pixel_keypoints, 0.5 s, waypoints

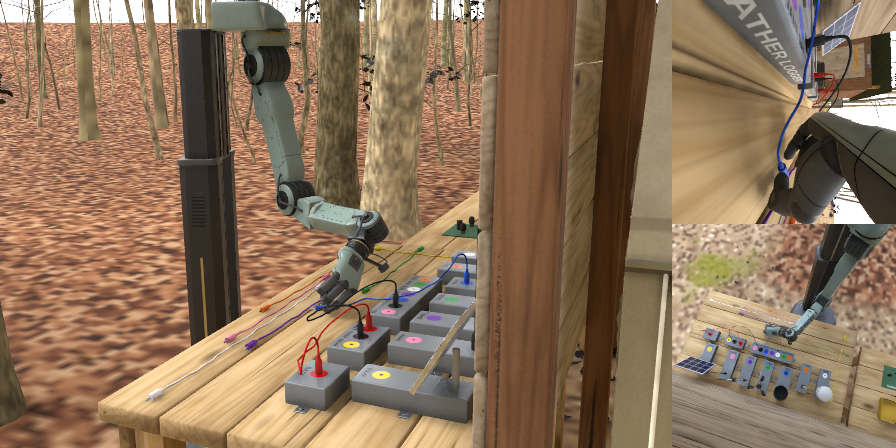R -36 213 1823, -69 72 9, 9 21 -97, 13, tips 22 34 129, 23 79 130, 8 53 90, -13 48 80. Base. Camera 625, -2 -97 -23

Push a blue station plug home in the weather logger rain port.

R517578501483625499484630503t500504500i501494500m500500500r500500500 B500500500
